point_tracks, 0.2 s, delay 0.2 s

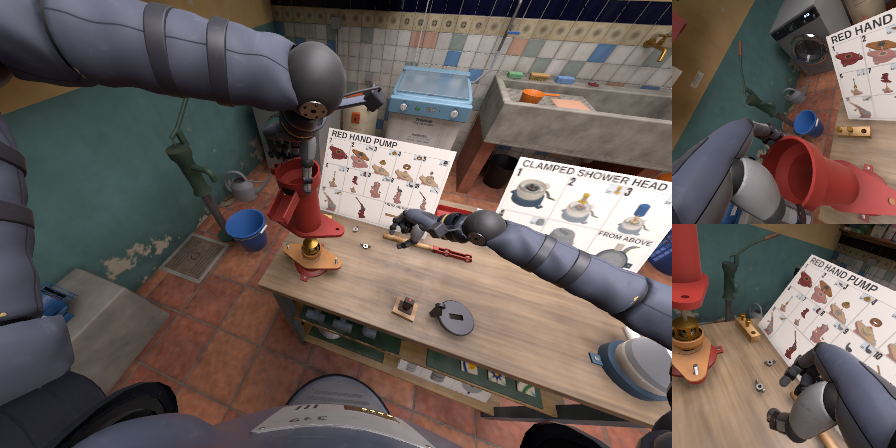R 170 39 627, -40 59 70, -33 -81 49, 17, tips 15 24 124, 15 70 125, 6 43 75, -10 40 66, -21 39 59. L -79 -107 463, -11 67 74, 43 70 -57, 85, tips 16 2 125, 24 -98 126, 7 -98 125, -10 -43 56, -22 -42 51. Base. Head 5 50. Camera 647, 0 -64 -77
0: (424.8, 210.0, 0.543)
1: (398.8, 242.7, 0.618)
2: (392.7, 231.6, 0.637)
3: (0.015, 0.024, 0.124)
4: (0.015, 0.070, 0.125)
5: (0.006, 0.043, 0.075)
6: (-0.010, 0.040, 0.066)
7: (-0.021, 0.039, 0.059)
10: (296.2, 111.1, 0.374)
11: (305.9, 186.8, 0.433)
12: (289.0, 157.6, 0.493)
13: (0.016, 0.002, 0.125)
14: (0.024, -0.098, 0.126)
15: (0.007, -0.098, 0.125)
16: (-0.010, -0.043, 0.056)
17: (-0.022, -0.042, 0.051)
base: (0.000, 0.000, 0.000)
head: (0.080, 0.871)

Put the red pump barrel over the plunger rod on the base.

0: (425.2, 210.1, 0.541)
1: (399.1, 242.9, 0.617)
2: (393.0, 231.7, 0.635)
6: (-0.010, 0.040, 0.065)
10: (301.2, 148.8, 0.426)
11: (308.2, 209.6, 0.489)
12: (294.6, 184.5, 0.540)
13: (0.016, -0.039, 0.123)
14: (0.022, -0.077, 0.127)
15: (0.006, -0.077, 0.123)
head: (0.082, 0.871)
